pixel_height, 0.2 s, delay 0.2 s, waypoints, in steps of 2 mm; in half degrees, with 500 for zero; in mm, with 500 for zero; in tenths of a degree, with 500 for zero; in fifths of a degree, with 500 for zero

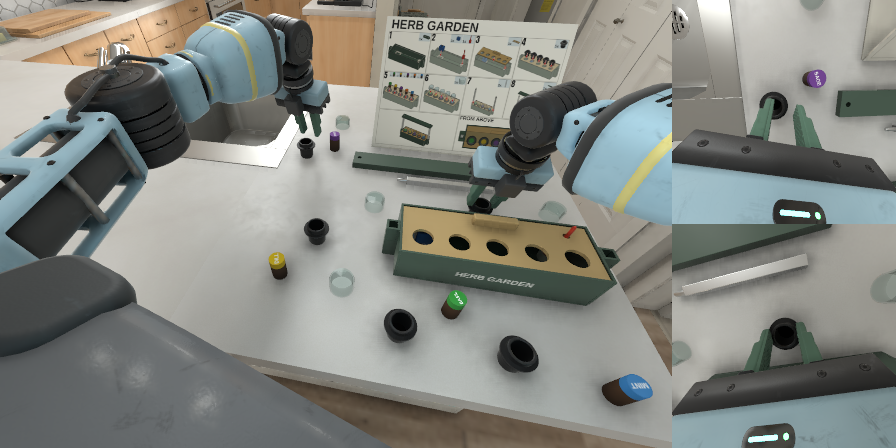R 289 380 418, 3 96 27, 99 2 -16, 34. L -62 352 644, 12 96 24, 91 -1 -42, 28. Base. Head 26 47. Camera 1343, 0 73 68, 100 0 0

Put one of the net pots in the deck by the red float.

R486192490500500500466 L309128495 B500500500 E499499
